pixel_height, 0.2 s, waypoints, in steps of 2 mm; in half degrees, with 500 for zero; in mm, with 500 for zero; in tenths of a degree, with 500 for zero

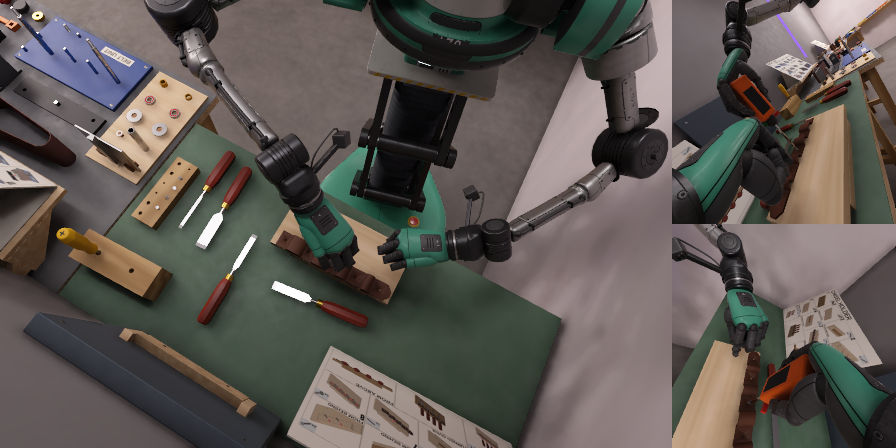R 27 714 209, 4 100 -3, 65 -5 -76, 36, tips 15 19 124, 21 69 126, 4 70 125, -12 68 121, -28 65 110. L 134 804 223, -50 87 -1, 87 50 1, 0, tips 21 -44 81, 18 -46 124, 6 -44 74, -10 -40 66, -22 -39 60. Base. Camera 1732, 3 94 33, 100 -4 0

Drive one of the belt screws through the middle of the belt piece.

R336243510500500500485t502540486i499474491m500484494r501495498l500500500 L384249464t500500500i500499501m500500500r500500500l500500500 B500500500
